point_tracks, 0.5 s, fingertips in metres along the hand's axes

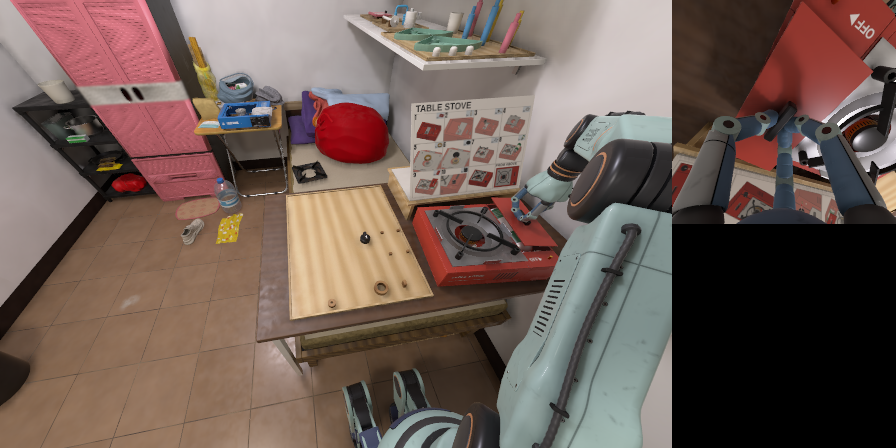R 562 -22 672, -1 68 74, -100 6 -6, 5, tips 0 -16 146, 2 6 144, -8 6 143. Base. Camera 610, 0 -67 -74
0: (550.8, 183.3, 0.584)
1: (526.1, 215.3, 0.673)
2: (518.2, 215.8, 0.672)
3 thumb: (0.000, -0.016, 0.146)
4 index: (0.002, 0.006, 0.144)
5 middle: (-0.008, 0.006, 0.143)
base: (0.000, 0.000, 0.000)

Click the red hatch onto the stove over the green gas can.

0: (548.4, 186.9, 0.588)
1: (527.2, 217.9, 0.679)
2: (512.8, 219.4, 0.673)
3 thumb: (0.000, 0.014, 0.127)
4 index: (-0.027, -0.015, 0.113)
5 middle: (0.020, -0.011, 0.117)
